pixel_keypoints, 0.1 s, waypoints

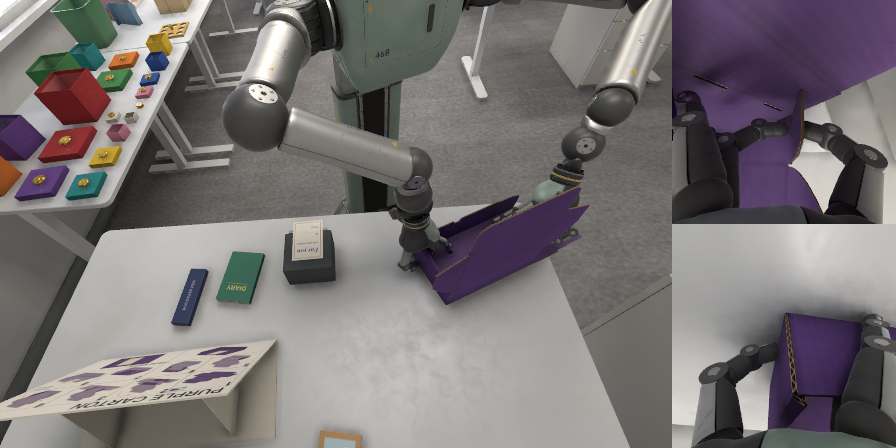R 213 96 831, 25 67 70, 78 -56 26, 6, tips 0 -13 130, 23 89 139, 0 11 129, -23 78 145. L 480 37 806, -19 89 42, 85 37 -37, 11, tips 0 26 127, 23 -94 136, 0 -3 127, -23 -89 140. Base. Camera 1566, -11 -57 -81

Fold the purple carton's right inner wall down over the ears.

R580509502581559503586552501t500516490i500495503m500478484r500500500 L725436478713514472688500485t500508502i500493494m500481504r500489492 B500500500
